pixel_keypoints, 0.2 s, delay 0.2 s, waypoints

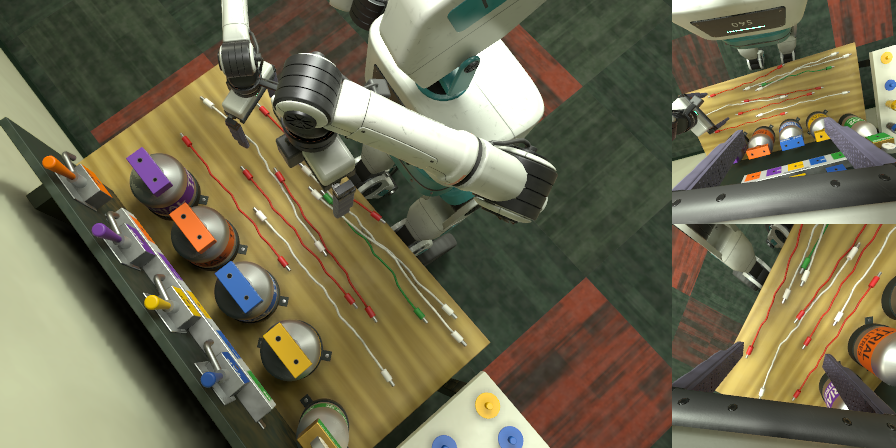R -182 -249 1203, 1 23 97, -49 85 -20, 128. L -29 -78 777, 0 23 97, 53 83 -20, 128. Base. Camera 1354, 0 -23 -97

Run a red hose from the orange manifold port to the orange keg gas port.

R415304499440304500407379499 L480375499508480499458363499 B498500500
